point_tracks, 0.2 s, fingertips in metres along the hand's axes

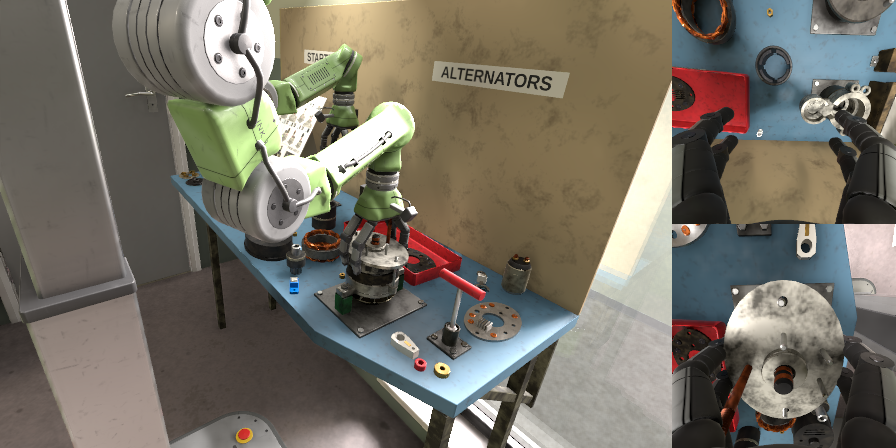R 76 63 772, -5 90 43, -81 22 -54, 97, tips 19 -57 147, 18 56 147, -18 56 147, -18 -55 147. L 15 -192 1112, -4 90 43, -58 -37 73, 113, tips 18 65 147, 18 -64 147, -18 -65 147, -18 65 147. Base. Camera 500, 4 -90 -43
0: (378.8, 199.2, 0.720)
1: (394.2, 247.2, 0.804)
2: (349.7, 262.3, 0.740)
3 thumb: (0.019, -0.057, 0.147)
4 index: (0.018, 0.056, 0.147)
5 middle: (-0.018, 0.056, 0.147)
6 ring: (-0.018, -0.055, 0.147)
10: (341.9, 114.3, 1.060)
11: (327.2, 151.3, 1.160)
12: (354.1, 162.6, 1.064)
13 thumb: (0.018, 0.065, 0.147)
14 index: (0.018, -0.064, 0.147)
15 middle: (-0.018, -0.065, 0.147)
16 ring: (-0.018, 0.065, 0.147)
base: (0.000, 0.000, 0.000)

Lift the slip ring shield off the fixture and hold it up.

0: (378.7, 191.6, 0.713)
1: (392.0, 241.5, 0.792)
2: (352.9, 254.6, 0.738)
3 thumb: (0.019, -0.020, 0.145)
4 index: (0.018, -0.002, 0.135)
5 middle: (-0.018, -0.004, 0.134)
6 ring: (-0.018, 0.001, 0.136)
10: (341.7, 114.1, 1.059)
11: (327.0, 151.1, 1.159)
12: (353.9, 162.4, 1.063)
13 thumb: (0.018, 0.064, 0.147)
14 index: (0.018, -0.065, 0.147)
